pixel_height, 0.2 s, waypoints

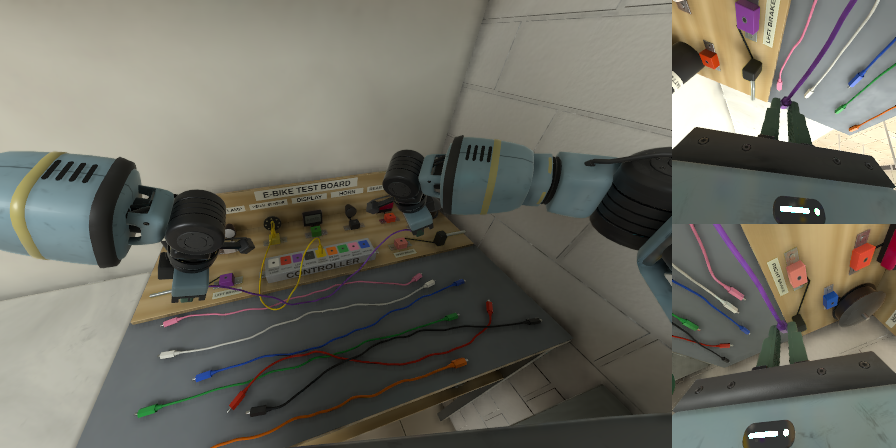R 214 387 442, 40 88 25, -18 -20 96, 12. L -293 386 253, -47 88 3, 31 20 -93, 12. Base. Head -4 40. Camera 522, 0 64 77, 100 0 0

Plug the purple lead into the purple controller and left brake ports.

R392220165501515529488 L186270165516484476488 B500500500 E500499
